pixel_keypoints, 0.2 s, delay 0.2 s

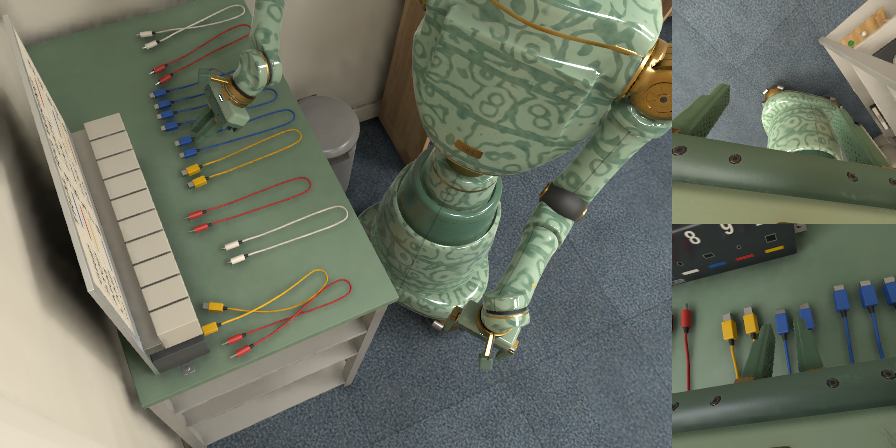R -296 -197 1347, -69 57 45, -43 -82 37, 22. L 289 242 1304, -8 44 90, -87 -48 16, 110. Base. Camera 2041, 8 -44 -89

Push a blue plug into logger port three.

R395297516365361516359340515 L653645500608647500664694500 B500500500
